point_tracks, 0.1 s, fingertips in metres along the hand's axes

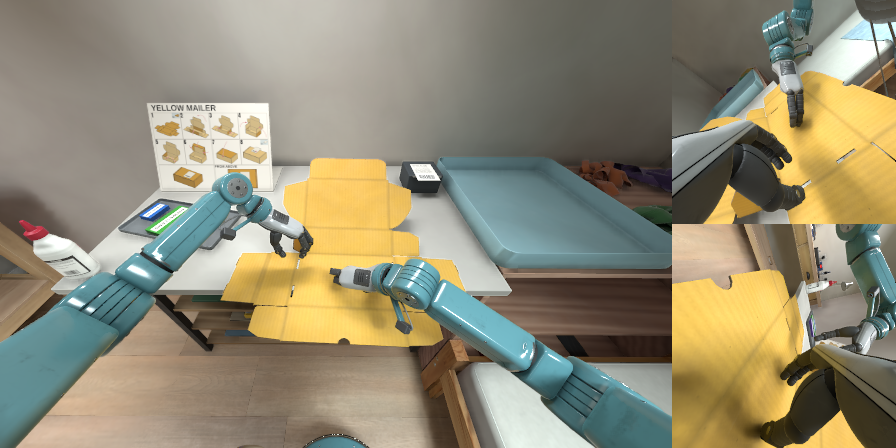R 49 150 599, 5 24 97, -98 -17 10, 63, tips 11 9 124, 20 86 125, 4 87 125. L -117 78 603, 0 75 67, -100 4 -4, 35, tips 15 -21 125, 21 -71 126, 4 -72 125. Base. Head 0 42. Camera 1429, 0 -74 -67
0: (354.6, 279.4, 0.483)
1: (368.6, 282.3, 0.595)
2: (338.1, 276.2, 0.603)
3 thumb: (0.011, 0.009, 0.124)
4 index: (0.020, 0.086, 0.125)
5 middle: (0.004, 0.087, 0.125)
10: (284.9, 218.1, 0.523)
11: (281.4, 252.5, 0.602)
12: (301.9, 251.5, 0.604)
13 thumb: (0.015, -0.021, 0.125)
14 index: (0.021, -0.071, 0.126)
15 middle: (0.004, -0.072, 0.125)
base: (0.000, 0.000, 0.000)
head: (-0.001, 0.734)

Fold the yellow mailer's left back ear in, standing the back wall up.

0: (354.8, 280.8, 0.490)
1: (369.7, 284.0, 0.601)
2: (338.6, 277.8, 0.611)
3 thumb: (0.015, 0.007, 0.124)
4 index: (0.021, 0.086, 0.125)
10: (287.1, 211.6, 0.541)
11: (284.8, 245.7, 0.620)
12: (301.6, 245.0, 0.622)
13 thumb: (0.015, -0.025, 0.125)
14 index: (0.021, -0.065, 0.126)
15 middle: (0.004, -0.067, 0.125)
head: (0.001, 0.735)
